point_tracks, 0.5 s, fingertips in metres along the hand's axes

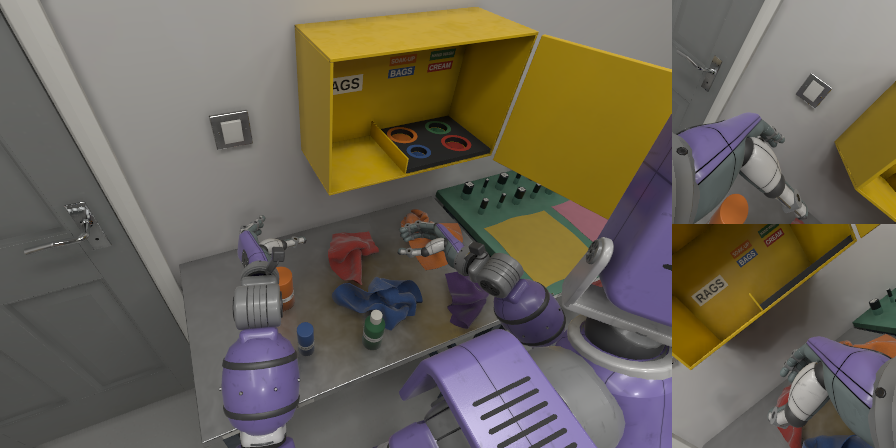R 163 40 850, -93 10 36, 20 -68 70, 48, tips 15 15 124, 21 78 125, 3 79 125, -12 79 122. L -118 16 750, 46 -31 83, 86 38 -34, 91, tips 15 5 125, 21 -101 126, 4 -103 126, -12 -102 122. Base. Camera 824, 2 -71 -70
0: (456.4, 235.5, 0.807)
1: (402.6, 250.5, 0.826)
2: (404.4, 229.9, 0.874)
3 thumb: (0.015, 0.015, 0.124)
4 index: (0.021, 0.078, 0.125)
5 middle: (0.003, 0.079, 0.125)
6 ring: (-0.012, 0.079, 0.122)
10: (239.8, 252.2, 0.651)
11: (300.8, 240.9, 0.731)
12: (258.0, 220.5, 0.769)
13 thumb: (0.015, 0.005, 0.125)
14 index: (0.021, -0.101, 0.126)
15 middle: (0.004, -0.103, 0.126)
16 ring: (-0.012, -0.102, 0.122)
base: (0.000, 0.000, 0.000)

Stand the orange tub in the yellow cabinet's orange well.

0: (456.3, 235.5, 0.807)
1: (402.6, 250.4, 0.827)
2: (404.3, 230.0, 0.874)
5 middle: (0.004, 0.078, 0.125)
6 ring: (-0.012, 0.078, 0.122)
10: (222.8, 282.4, 0.717)
11: (283.5, 281.1, 0.787)
12: (250.4, 254.5, 0.838)
13 thumb: (0.015, 0.009, 0.125)
14 index: (0.021, -0.101, 0.125)
15 middle: (0.004, -0.102, 0.125)
16 ring: (-0.013, -0.102, 0.122)
